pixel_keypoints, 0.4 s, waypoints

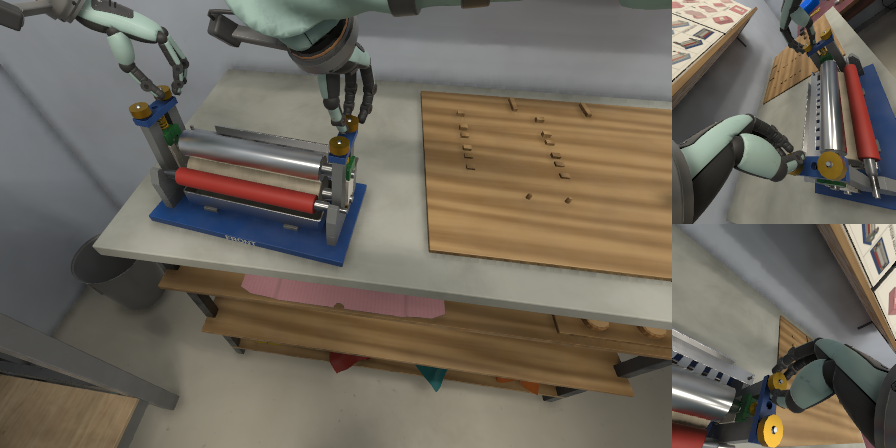R 14 -133 394, 6 63 78, 57 -66 49, 18, tips 9 27 103, 22 54 105, 4 61 106. L -248 -195 442, 1 62 78, -91 33 -25, 9, tips 26 -33 102, 18 -55 105, 3 -56 105. Base. Head 0 34. Camera 401, 0 -62 -78

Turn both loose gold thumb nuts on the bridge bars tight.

R512182500503358493525331506t501492500i497506500m500503500 L281145503306302494349289511t480525502i500494500m500495500 B500499499
